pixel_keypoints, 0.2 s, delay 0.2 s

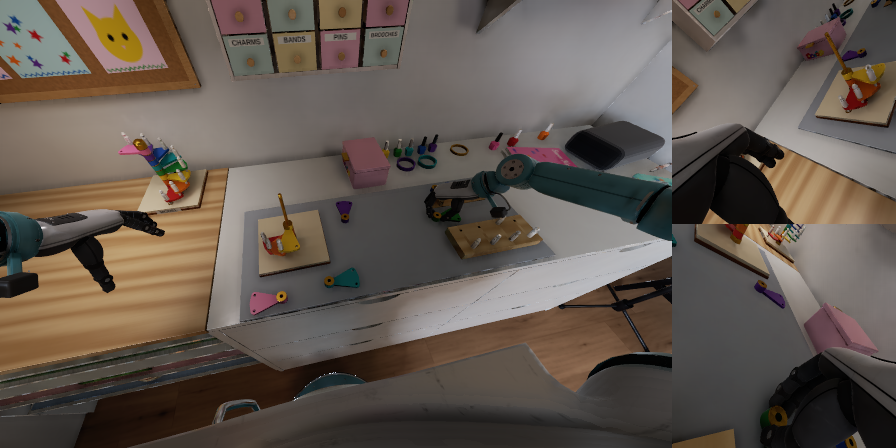R 299 -27 669, 0 62 79, -82 -45 35, 17, tips 15 30 124, 24 62 125, 7 62 126. L -371 59 419, 0 62 79, -22 77 -60, 96, tips 15 12 123, 21 -106 124, 4 -106 125. Base. Head -12 52. Camera 537, 0 -62 -79

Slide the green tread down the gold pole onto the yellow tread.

R616439500603487504597483496t501510497i500496499m499494498 L240482500 B500500500 E500500
